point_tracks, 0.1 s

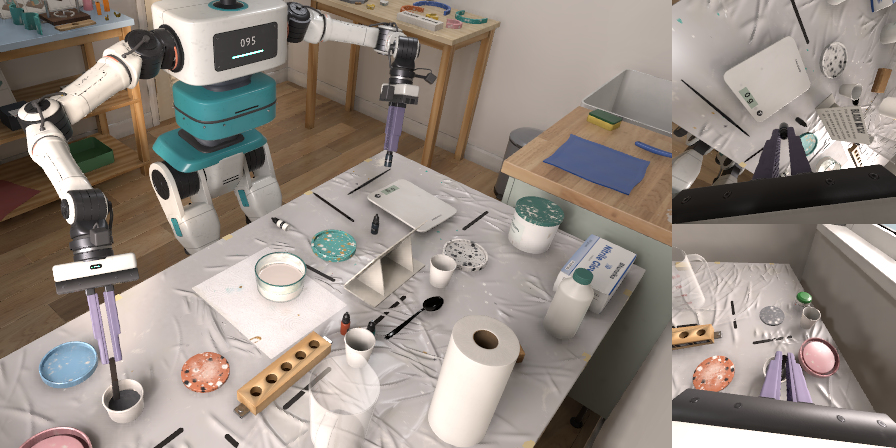R -383 223 931, 20 98 -7, -89 15 -42, 9. L 150 -212 1498, -14 97 20, 39 24 -89, 14. Base. Camera 903, 8 -80 -60
0: (98.1, 284.7, 0.939)
1: (119.1, 352.0, 0.937)
2: (101.1, 356.3, 0.925)
10: (396.8, 101.0, 1.474)
11: (392.9, 146.2, 1.483)
12: (386.8, 144.7, 1.513)
base: (0.000, 0.000, 0.000)

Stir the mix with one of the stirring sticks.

0: (105.5, 293.0, 0.926)
1: (126.2, 361.3, 0.924)
2: (109.9, 365.4, 0.913)
10: (397.1, 101.4, 1.474)
11: (392.7, 146.5, 1.485)
12: (387.5, 145.2, 1.511)
